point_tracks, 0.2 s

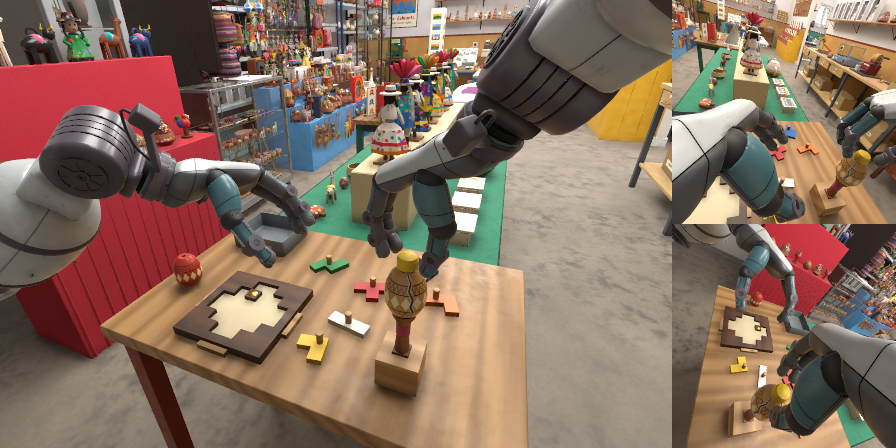R 92 37 458, 4 88 47, -58 -36 73, 46, tips 21 25 153, 33 91 154, 9 91 154. L -76 17 515, 68 73 9, -37 44 -81, 82, tips 21 -7 153, 33 -109 155, 9 -109 154. Base. Camera 470, -4 -89 -46
0: (412.5, 161.6, 0.401)
1: (426.5, 263.0, 0.434)
2: (388.9, 241.6, 0.481)
3: (0.021, 0.025, 0.153)
4: (0.033, 0.091, 0.154)
5: (0.009, 0.091, 0.154)
10: (224.2, 172.8, 0.505)
11: (263.7, 252.6, 0.473)
12: (298.7, 219.1, 0.557)
13: (0.021, -0.007, 0.153)
14: (0.033, -0.109, 0.155)
15: (0.009, -0.109, 0.154)
base: (0.000, 0.000, 0.000)

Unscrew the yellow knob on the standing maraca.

0: (412.5, 162.5, 0.400)
1: (425.2, 263.3, 0.434)
2: (389.9, 243.1, 0.479)
3: (0.021, 0.028, 0.153)
4: (0.033, 0.089, 0.154)
5: (0.009, 0.088, 0.154)
10: (224.2, 172.8, 0.505)
11: (263.6, 252.6, 0.473)
12: (298.8, 219.1, 0.557)
13: (0.022, -0.006, 0.153)
15: (0.009, -0.109, 0.155)
